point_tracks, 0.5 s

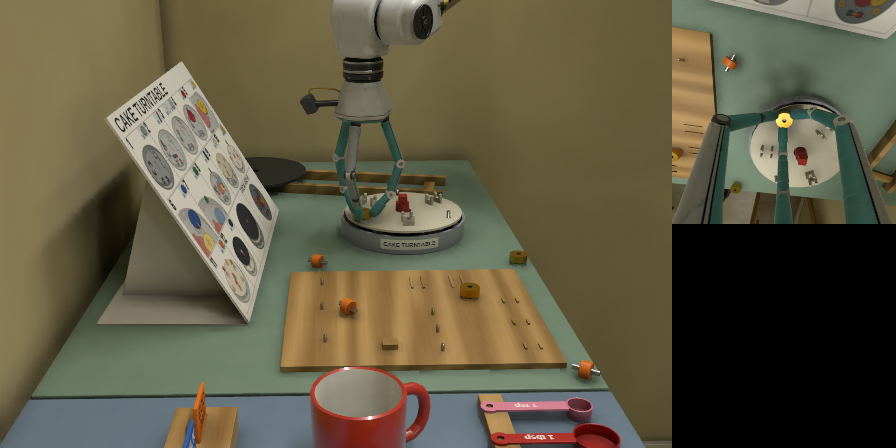R 42 -23 1220, 1 94 35, 36 -33 87, 20, tips 0 -16 199, 15 8 199, -15 6 199. Base. Camera 459, -1 -94 -35
0: (362.1, 133.4, 1.179)
1: (357.9, 212.5, 1.203)
2: (366.1, 204.6, 1.237)
3: (0.000, -0.016, 0.199)
4: (0.015, 0.008, 0.199)
5: (-0.015, 0.006, 0.199)
base: (0.000, 0.000, 0.000)

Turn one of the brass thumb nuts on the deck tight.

0: (362.0, 133.2, 1.179)
1: (359.9, 212.8, 1.201)
2: (364.3, 204.0, 1.240)
3: (0.000, -0.017, 0.199)
4: (0.016, 0.009, 0.199)
5: (-0.016, 0.007, 0.199)
